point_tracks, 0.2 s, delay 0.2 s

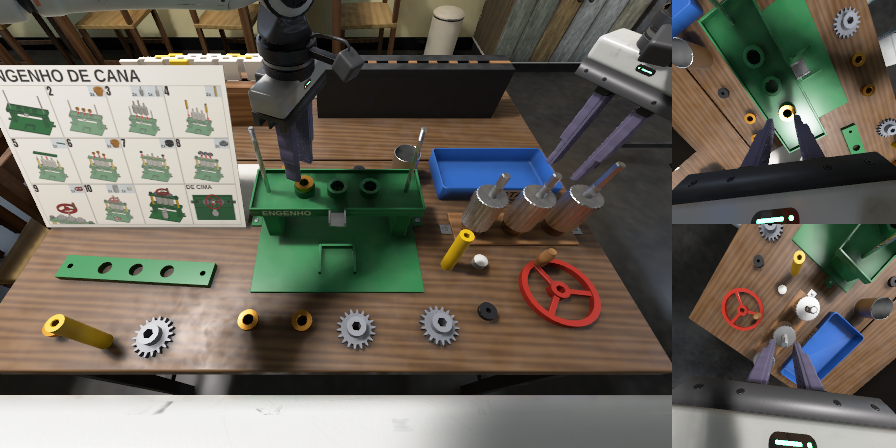R 368 -95 455, 0 58 82, -50 -71 50, 32. L -63 -103 501, -3 56 83, -38 76 -53, 37. Base. Head 0 55. Camera 508, 0 -57 -82
0: (632.8, 90.1, 0.357)
1: (583.8, 172.9, 0.442)
2: (553.9, 153.0, 0.468)
10: (292.0, 100.4, 0.402)
11: (290.9, 174.5, 0.486)
12: (305.7, 153.1, 0.516)
base: (0.000, 0.000, 0.000)
head: (0.000, 0.961)

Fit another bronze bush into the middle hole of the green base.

0: (632.1, 90.4, 0.358)
1: (583.4, 173.1, 0.443)
2: (553.5, 153.2, 0.469)
10: (286.3, 86.7, 0.457)
11: (275.8, 154.1, 0.541)
12: (299.3, 132.8, 0.577)
